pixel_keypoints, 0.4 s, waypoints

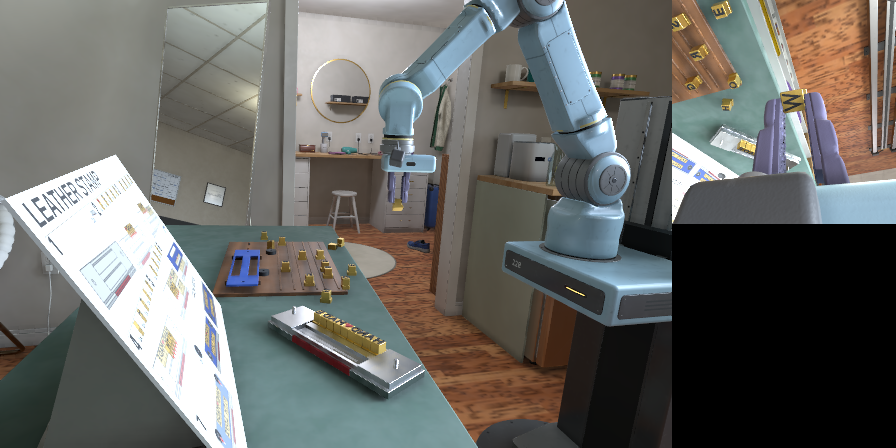R 121 -57 875, -3 98 22, 100 1 9, 15. Base. Camera 312, 4 -98 -21

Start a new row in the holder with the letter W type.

R560370500552457497561457503 B500500500
